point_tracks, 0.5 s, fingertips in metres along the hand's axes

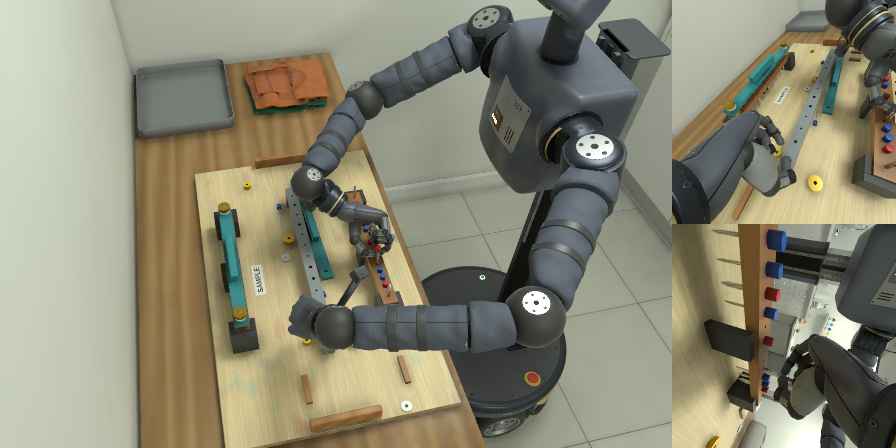R 96 71 1322, 32 94 -15, 92 -27 28, 0, tips 18 36 107, 19 52 108, 7 44 66, -10 42 59, -22 41 54. L -21 192 1222, 29 37 88, 83 36 -43, 9, tips 17 -30 107, 18 -64 108, 6 -43 74, -10 -40 66, -21 -40 59. Base. Camera 1143, 1 -67 -75
0: (361.2, 204.1, 1.340)
1: (375.4, 257.3, 1.319)
2: (383.7, 254.7, 1.325)
3 thumb: (0.018, 0.036, 0.107)
4 index: (0.019, 0.052, 0.108)
5 middle: (0.007, 0.044, 0.066)
6 ring: (-0.010, 0.042, 0.059)
7 little: (-0.022, 0.041, 0.054)
10: (304.1, 303.9, 1.117)
11: (330.5, 322.5, 1.216)
12: (318.5, 316.4, 1.228)
13 thumb: (0.017, -0.030, 0.107)
14 index: (0.018, -0.064, 0.108)
15 middle: (0.006, -0.043, 0.074)
16 ring: (-0.010, -0.040, 0.066)
17 little: (-0.021, -0.040, 0.059)
base: (0.000, 0.000, 0.000)

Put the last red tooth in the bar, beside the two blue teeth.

0: (360.9, 209.5, 1.354)
1: (374.8, 262.3, 1.333)
2: (383.2, 259.6, 1.339)
3 thumb: (0.019, 0.040, 0.105)
4 index: (0.019, 0.049, 0.106)
7 little: (-0.021, 0.041, 0.053)
10: (304.2, 303.6, 1.117)
11: (330.5, 322.3, 1.216)
12: (318.6, 316.2, 1.228)
17 little: (-0.021, -0.040, 0.060)
